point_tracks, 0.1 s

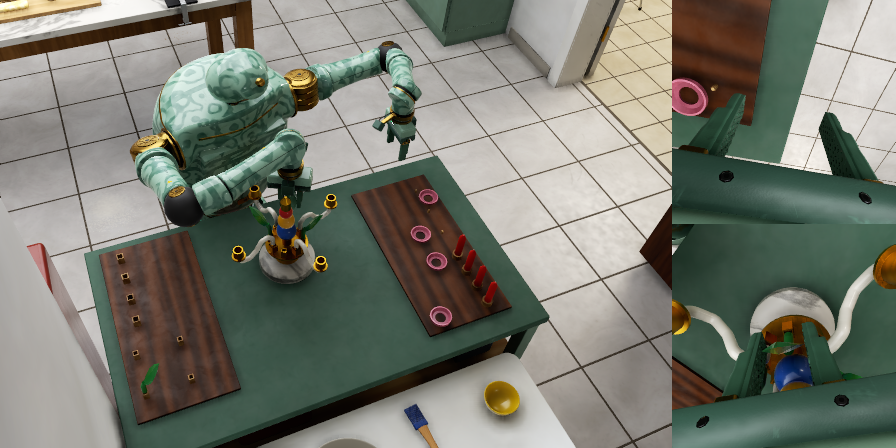R -121 -59 1754, -4 61 79, 99 11 -3, 34. L 181 -229 1973, -4 62 78, -38 -73 56, 70. Base. Camera 1509, 4 -63 -78
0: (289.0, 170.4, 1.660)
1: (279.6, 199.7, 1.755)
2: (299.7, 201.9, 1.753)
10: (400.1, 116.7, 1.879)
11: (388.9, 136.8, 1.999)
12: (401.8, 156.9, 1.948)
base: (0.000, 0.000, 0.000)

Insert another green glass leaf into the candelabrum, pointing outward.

0: (289.0, 170.6, 1.660)
1: (277.4, 199.7, 1.756)
2: (302.0, 202.4, 1.753)
10: (400.1, 116.8, 1.879)
11: (388.9, 136.8, 1.999)
12: (401.9, 156.9, 1.948)
